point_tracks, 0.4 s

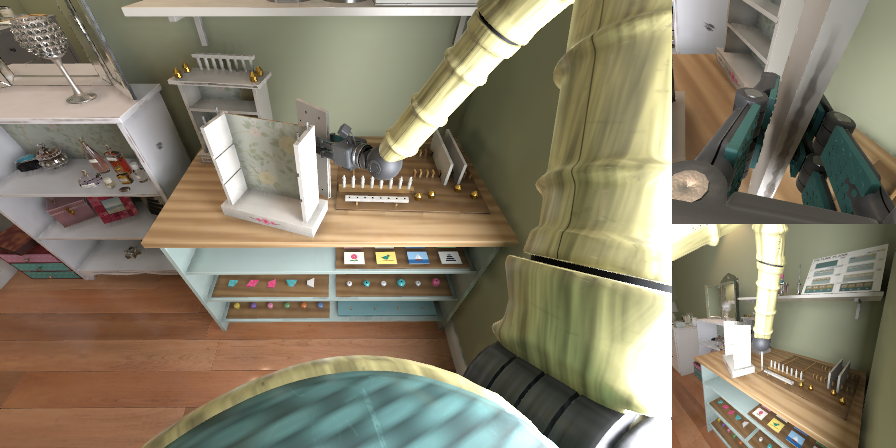R -45 -240 799, -71 -38 59, 70 -52 49, 20. Base. Camera 615, 0 -69 -73
0: (349.9, 151.3, 0.729)
1: (314.9, 144.6, 0.790)
2: (324.7, 139.6, 0.809)
base: (0.000, 0.000, 0.000)

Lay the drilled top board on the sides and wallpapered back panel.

0: (348.8, 170.9, 0.776)
1: (315.2, 157.7, 0.824)
2: (324.5, 152.6, 0.844)
